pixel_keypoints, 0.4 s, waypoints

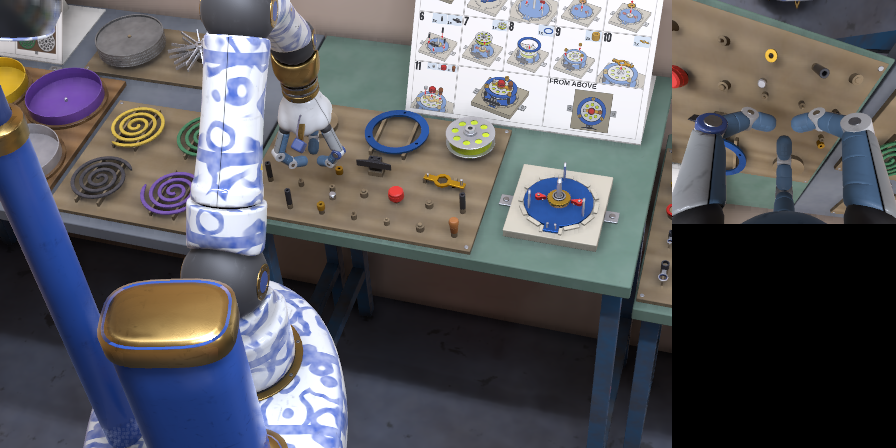R -38 -107 1881, 11 69 72, -82 -34 46, 20, tips 0 -18 133, 15 9 132, -16 9 132. Base. Camera 1317, -10 -69 -71

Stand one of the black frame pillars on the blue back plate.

R420325514440412512422396515t500500500i500500500m500500500 B500500500
